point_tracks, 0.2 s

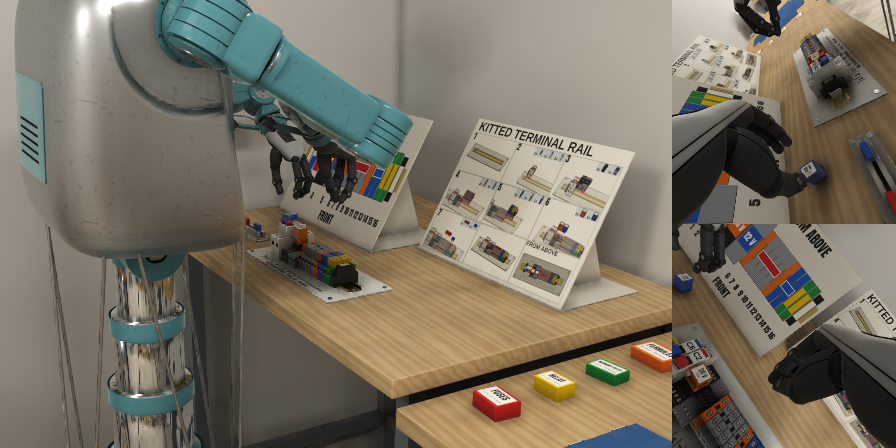R 0 -54 1782, -1 96 27, 67 -20 71, 0, tips 14 46 122, 23 49 125, 4 50 125. L -104 -74 2044, 0 96 27, -75 -18 64, 39, tips 15 -19 124, 21 -73 125, 4 -74 125. Base. Camera 1402, 0 -96 -27
0: (335.1, 133.5, 1.749)
1: (331.3, 195.9, 1.775)
2: (338.3, 194.1, 1.789)
3: (0.014, 0.046, 0.122)
4: (0.023, 0.049, 0.125)
5: (0.004, 0.050, 0.125)
10: (287.3, 136.0, 2.012)
11: (278.6, 187.6, 2.063)
12: (297.8, 191.7, 2.025)
13: (0.015, -0.019, 0.124)
14: (0.021, -0.073, 0.125)
15: (0.004, -0.074, 0.125)
base: (0.000, 0.000, 0.000)

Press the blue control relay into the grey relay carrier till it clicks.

0: (360.3, 135.5, 1.723)
1: (356.8, 199.0, 1.748)
2: (362.2, 196.8, 1.764)
3: (0.014, 0.044, 0.122)
4: (0.022, 0.049, 0.125)
5: (0.004, 0.051, 0.126)
10: (287.0, 140.5, 2.015)
11: (279.4, 192.0, 2.065)
12: (296.2, 195.9, 2.031)
13: (0.016, -0.026, 0.123)
14: (0.021, -0.067, 0.124)
15: (0.004, -0.071, 0.124)
